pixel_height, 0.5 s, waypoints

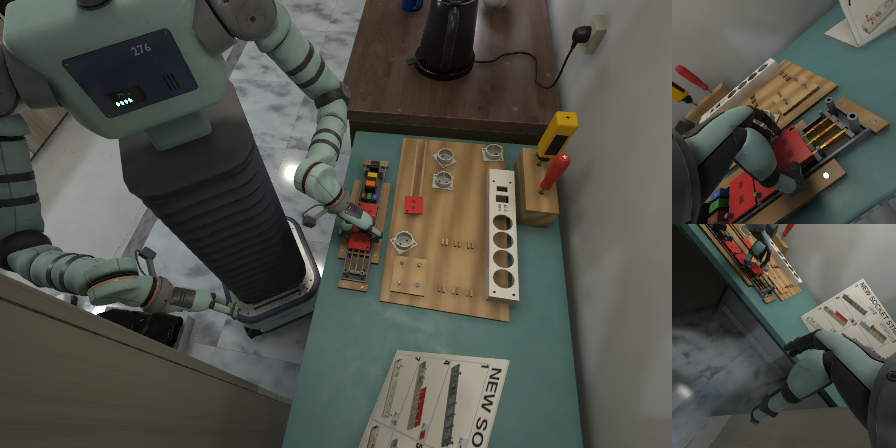R -323 710 225, 0 100 0, 99 0 -10, 81, tips 13 -10 103, 18 89 104, 3 90 105. L -16 782 407, -4 98 -18, -98 0 20, 30, tips 13 -10 92, 13 -68 92, 5 -37 54. Base. Camera 819, -8 86 50, 100 9 0

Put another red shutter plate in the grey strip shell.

R211309109t500500500 L359241033500499500485t501496500i500504499m500501500 B500500500
